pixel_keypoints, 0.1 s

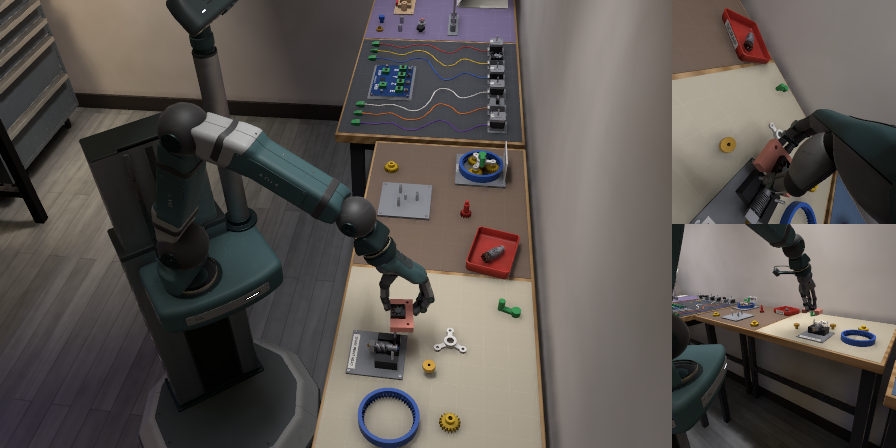R 134 166 1306, -8 86 51, 100 8 2, 41, tips 15 19 124, 24 75 125, 7 74 125. Base. Camera 1117, -5 -73 -68

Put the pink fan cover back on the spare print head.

R565564481544635484567639482t502516497i499492498m500492498 B500500500
